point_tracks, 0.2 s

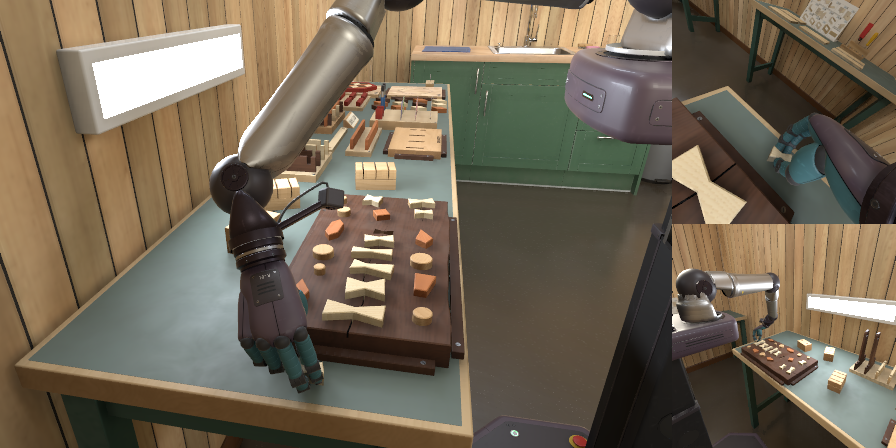R -34 175 577, 25 86 45, 14 43 -89, 8, tips 15 36 124, 23 59 125, 7 59 125, -10 40 58, -22 40 53. Base. Camera 429, -1 -90 -43
0: (276.8, 288.7, 0.523)
1: (305.9, 360.5, 0.590)
2: (307.9, 376.6, 0.565)
3: (0.015, 0.036, 0.124)
4: (0.023, 0.059, 0.125)
5: (0.007, 0.059, 0.125)
6: (-0.010, 0.040, 0.058)
7: (-0.022, 0.040, 0.053)
base: (0.000, 0.000, 0.000)

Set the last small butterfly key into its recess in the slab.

0: (277.2, 271.5, 0.518)
1: (306.9, 348.0, 0.581)
2: (308.3, 359.3, 0.563)
3: (0.016, 0.048, 0.119)
4: (0.022, 0.052, 0.122)
5: (0.006, 0.052, 0.122)
6: (-0.010, 0.041, 0.057)
7: (-0.021, 0.041, 0.053)
